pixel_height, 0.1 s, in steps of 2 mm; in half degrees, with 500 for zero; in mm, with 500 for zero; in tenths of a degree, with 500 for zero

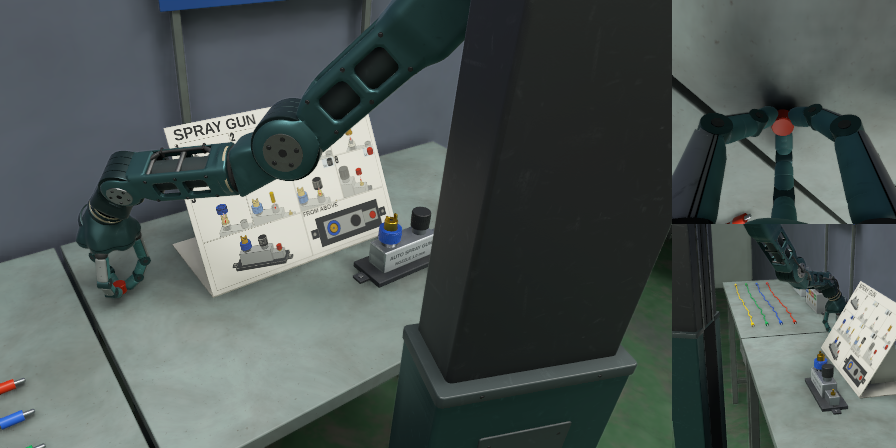R -352 630 771, 0 100 0, 85 0 -53, 14, tips 0 -16 152, 12 7 151, -14 8 151. Base. Camera 1498, 2 54 84, 100 -4 0

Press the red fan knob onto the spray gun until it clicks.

R118281437500500500510t500529480i466480470m533481473
